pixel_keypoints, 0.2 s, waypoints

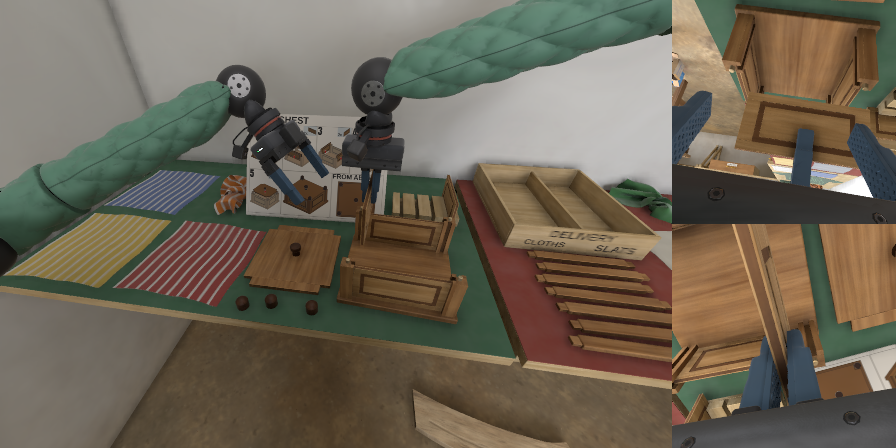R 70 -59 590, 1 80 61, -98 -13 18, 7. L -52 -82 573, 58 76 28, 37 -56 75, 110. Camera 503, 0 -80 -60

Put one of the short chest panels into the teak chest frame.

R523386488525470490515468488 L437364500
